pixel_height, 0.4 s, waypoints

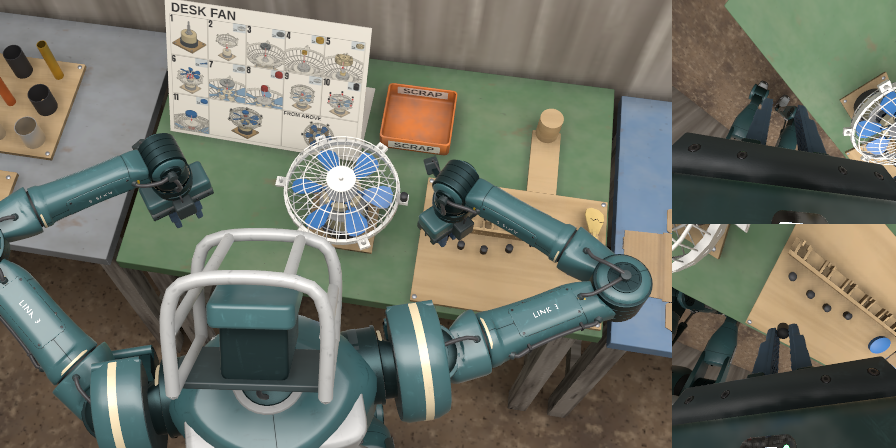R 153 1437 657, 1 100 0, 82 -1 58, 14. L -314 1346 663, -1 100 1, 88 0 47, 29. Base. Camera 1574, -3 90 43, 100 4 0

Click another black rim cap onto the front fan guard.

R383234163500525502486 L186215228 B500500500
